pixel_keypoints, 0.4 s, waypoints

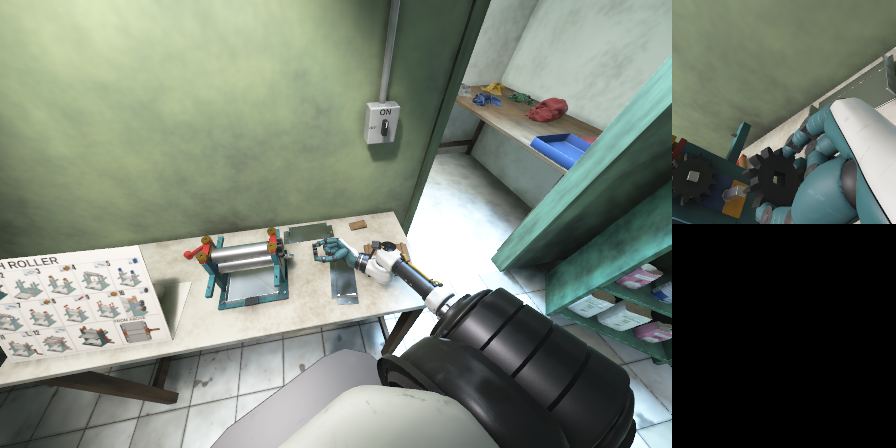R -61 93 755, -98 14 -12, -19 -65 74, 26, tips 15 18 124, 15 73 125, 7 45 63, -10 43 56, -22 42 50. Base. Head -34 47. Camera 720, 0 -68 -73

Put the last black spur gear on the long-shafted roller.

R500535491465549498464538484t501521495i503478494m500500500r500500500l501500500 B500500500 E501500
